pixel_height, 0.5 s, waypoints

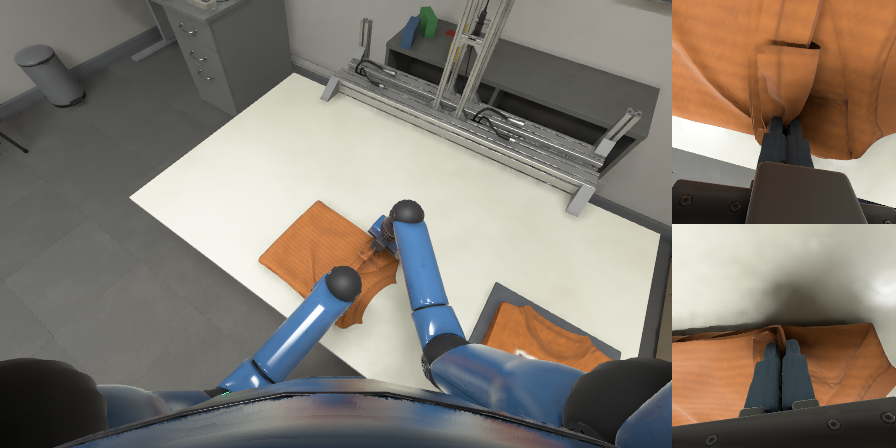R 122 821 437, -19 97 16, 73 24 -63, 7. L -25 821 269, -18 97 16, 74 24 -63, 5. Base. Head 0 58. Camera 858, 0 85 53, 100 0 0

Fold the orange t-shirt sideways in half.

R380248038499500498499 L328303037499500499501 B500500500 E500500
